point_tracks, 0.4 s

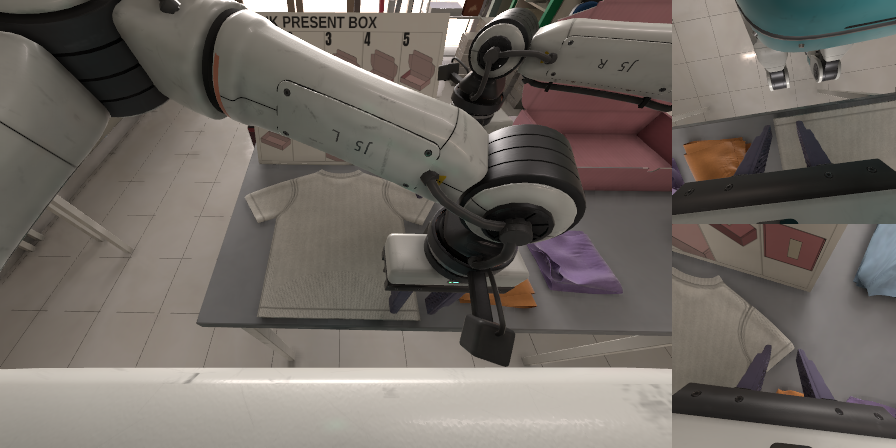R 205 -72 509, 0 57 82, 99 -9 6, 46. L 118 123 372, 0 57 82, -100 -2 2, 46. Base. Head 0 55. Camera 1218, 0 -57 -82
0: (455.4, 140.1, 0.411)
1: (416.8, 189.9, 0.507)
2: (447.3, 187.5, 0.511)
10: (439.2, 271.1, 0.274)
11: (390.5, 302.5, 0.373)
12: (433.4, 303.6, 0.371)
base: (0.000, 0.000, 0.000)
head: (-0.001, 0.960)

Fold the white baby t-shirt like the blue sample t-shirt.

0: (454.5, 146.6, 0.423)
1: (415.6, 193.8, 0.519)
2: (445.1, 191.9, 0.524)
10: (439.2, 275.9, 0.285)
11: (389.9, 304.9, 0.383)
12: (431.3, 306.4, 0.383)
